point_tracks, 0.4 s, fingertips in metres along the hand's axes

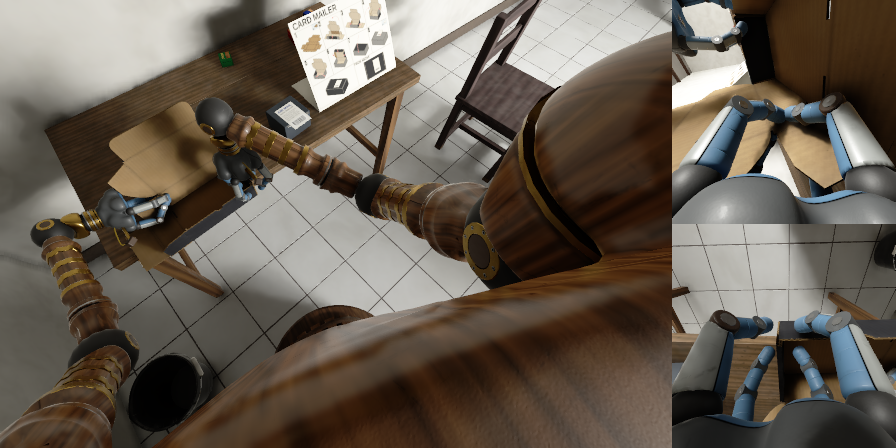R -273 -123 893, 0 42 91, -100 -6 2, 49, tips 0 -35 179, 34 0 178, 0 34 178, -34 0 178. L -539 -91 898, 71 -42 56, 20 89 41, 6, tips 0 13 169, 9 1 167, -3 -13 169, -11 -2 169. Base. Camera 1633, 0 -42 -91
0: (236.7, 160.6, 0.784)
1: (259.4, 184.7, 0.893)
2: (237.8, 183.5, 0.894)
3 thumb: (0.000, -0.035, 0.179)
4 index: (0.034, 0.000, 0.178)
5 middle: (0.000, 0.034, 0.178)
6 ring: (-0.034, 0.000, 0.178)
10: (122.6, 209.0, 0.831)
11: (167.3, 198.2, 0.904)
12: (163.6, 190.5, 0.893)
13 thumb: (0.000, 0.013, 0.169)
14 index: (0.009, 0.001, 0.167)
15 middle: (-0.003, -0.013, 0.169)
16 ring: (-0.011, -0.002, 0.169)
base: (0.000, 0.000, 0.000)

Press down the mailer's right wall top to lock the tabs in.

0: (229.8, 144.1, 0.767)
1: (253.9, 171.0, 0.875)
2: (231.8, 169.2, 0.877)
4 index: (0.035, 0.000, 0.178)
5 middle: (0.000, 0.035, 0.178)
6 ring: (-0.035, 0.000, 0.178)
10: (125.3, 209.8, 0.837)
11: (169.2, 198.5, 0.909)
12: (166.6, 192.7, 0.901)
13 thumb: (0.000, 0.006, 0.164)
14 index: (-0.004, 0.000, 0.158)
15 middle: (0.000, 0.005, 0.157)
16 ring: (0.006, 0.000, 0.156)
